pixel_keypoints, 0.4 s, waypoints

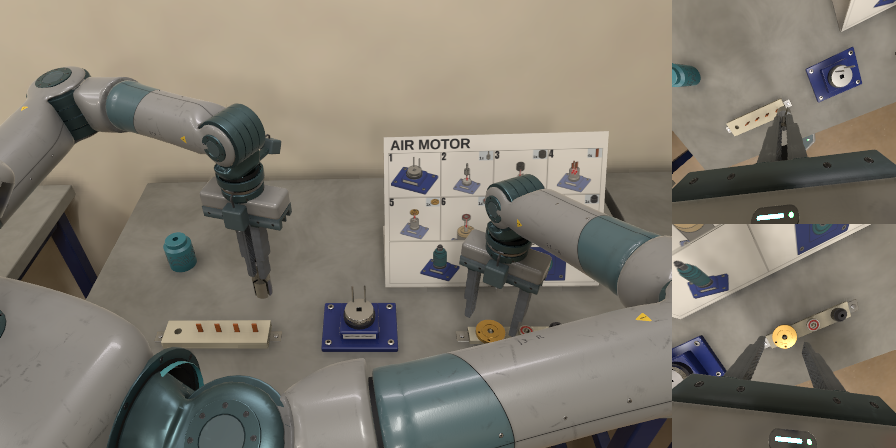R 275 165 928, 6 76 65, 82 33 -46, 70. L -131 75 892, 5 76 65, 95 17 -27, 9. Base. Camera 1654, -6 -76 -65

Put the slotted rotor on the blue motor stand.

R664567500 L505466480514551484503548481 B500500500
